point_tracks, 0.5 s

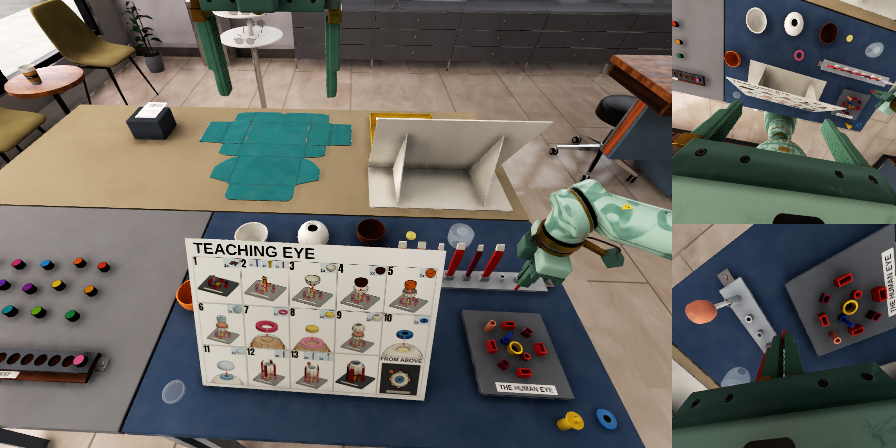R 390 113 650, 2 66 75, -30 72 -63, 4. L -66 -158 353, 0 68 74, 100 2 -2, 110. Base. Camera 660, 0 -67 -74
0: (552.7, 242.0, 0.560)
1: (523.5, 273.1, 0.658)
2: (524.4, 282.9, 0.642)
10: (257.1, -62.0, 0.265)
11: (334.4, 82.5, 0.352)
12: (218.9, 81.1, 0.354)
base: (0.000, 0.000, 0.000)

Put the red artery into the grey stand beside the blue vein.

0: (577.2, 300.8, 0.491)
1: (540.7, 327.4, 0.587)
2: (541.7, 337.6, 0.574)
10: (256.9, -62.0, 0.265)
11: (334.3, 82.5, 0.352)
12: (218.8, 81.1, 0.354)
